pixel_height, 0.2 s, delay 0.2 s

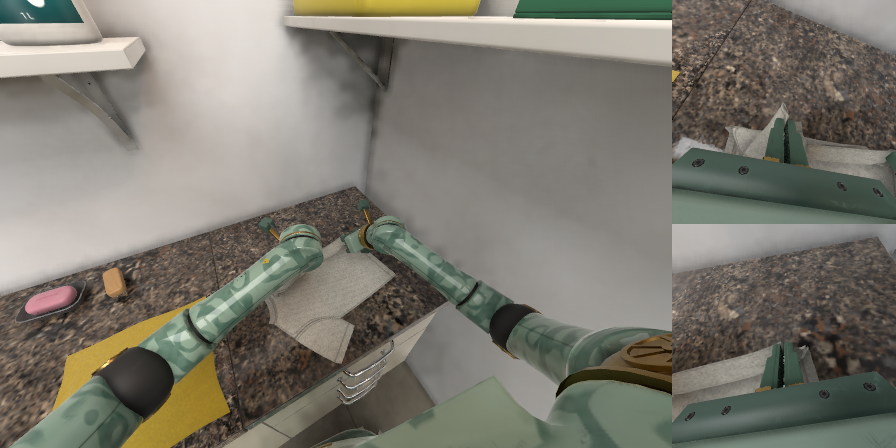R 31 519 491, -46 66 59, 79 0 61, 4. L -142 482 371, -37 79 48, 79 0 61, 4. Base. Head -20 43. Camera 966, 0 68 73, 100 0 0

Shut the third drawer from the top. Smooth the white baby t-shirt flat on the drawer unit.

R344236448499500498499 L281258484499500500499 B500500500
